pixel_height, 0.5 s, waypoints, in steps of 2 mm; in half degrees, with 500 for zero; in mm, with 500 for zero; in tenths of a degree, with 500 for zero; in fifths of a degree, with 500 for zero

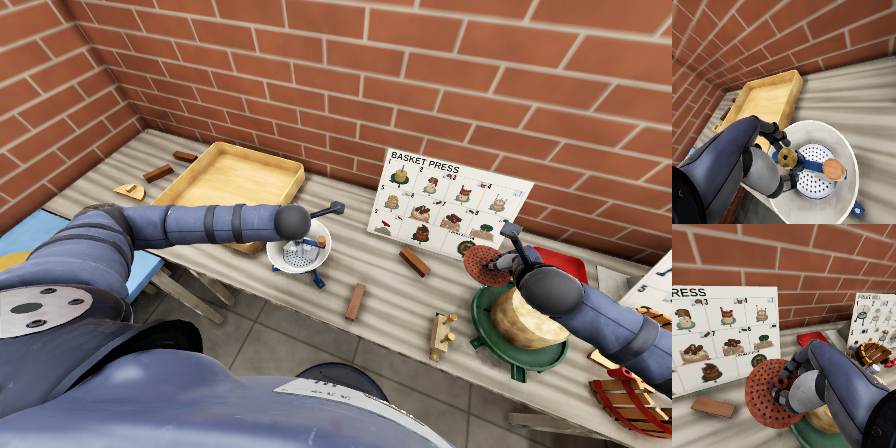R 372 545 271, -20 91 37, 88 0 48, 7, tips 15 32 124, 15 62 125, 7 45 63, -10 43 56, -22 41 51. L -107 584 379, 1 100 0, 38 0 -93, 39, tips 15 -20 124, 24 -74 125, 6 -74 126, -10 -41 66, -21 -39 59. Base. Head 17 55. Camera 1543, 0 82 57, 100 0 0

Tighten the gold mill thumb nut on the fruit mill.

R492261499500500500493t502511497i501488496m500500500r500500500l500500501 L296232478500501501472t500491500i500509500m500509500r500500500l500500500 B500500500
